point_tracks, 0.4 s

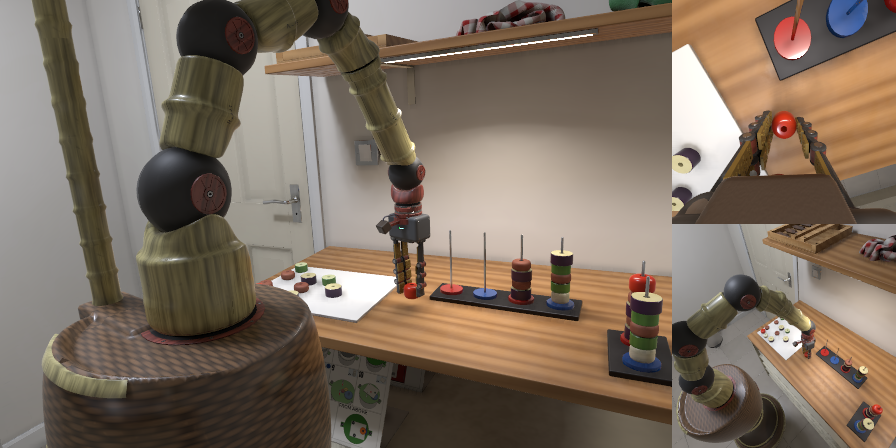R 185 150 1138, 9 97 24, 63 13 -77, 38. Base. Camera 482, -8 -97 -23
0: (408.7, 237.2, 1.110)
1: (402.3, 282.0, 1.160)
2: (420.1, 287.5, 1.116)
base: (0.000, 0.000, 0.000)

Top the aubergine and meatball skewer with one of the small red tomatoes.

0: (433.8, 202.4, 1.085)
1: (426.1, 249.7, 1.136)
2: (445.2, 254.0, 1.092)
